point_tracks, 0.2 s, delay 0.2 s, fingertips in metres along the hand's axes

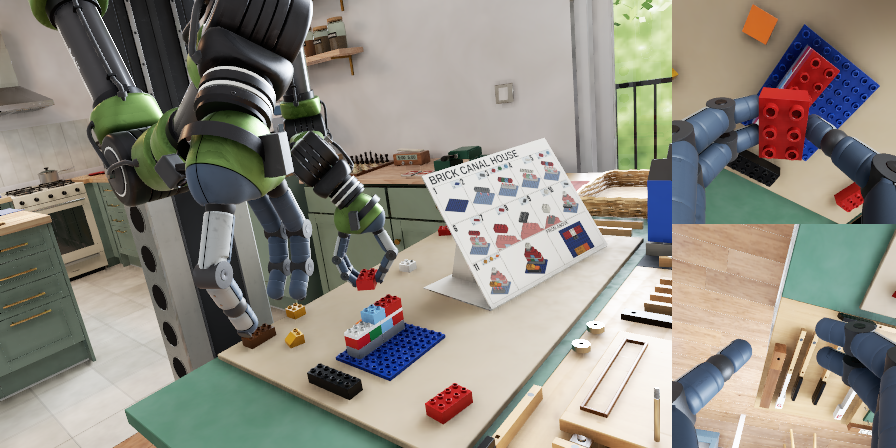R -58 62 404, 17 95 25, 41 -30 86, 45, tips 0 -32 145, 12 30 146, -12 31 146. L 58 94 888, 15 95 28, 95 -6 -30, 25, tips 0 21 144, 12 -22 146, -12 -22 146. Base. Camera 467, -17 -95 -25
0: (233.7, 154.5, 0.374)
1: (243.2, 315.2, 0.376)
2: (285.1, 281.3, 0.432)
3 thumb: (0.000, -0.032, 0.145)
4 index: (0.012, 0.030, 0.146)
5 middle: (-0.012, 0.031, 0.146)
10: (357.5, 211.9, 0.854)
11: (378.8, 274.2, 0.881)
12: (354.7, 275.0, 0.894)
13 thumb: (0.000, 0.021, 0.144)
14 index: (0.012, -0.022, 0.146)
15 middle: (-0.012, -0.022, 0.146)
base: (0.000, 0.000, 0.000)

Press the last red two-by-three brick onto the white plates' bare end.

0: (233.5, 154.6, 0.374)
1: (243.1, 315.2, 0.376)
2: (285.1, 281.2, 0.433)
10: (345.4, 240.2, 0.822)
11: (361.3, 306.2, 0.844)
12: (348.5, 302.5, 0.866)
13 thumb: (0.000, -0.003, 0.134)
14 index: (0.012, -0.004, 0.139)
15 middle: (-0.012, -0.002, 0.139)
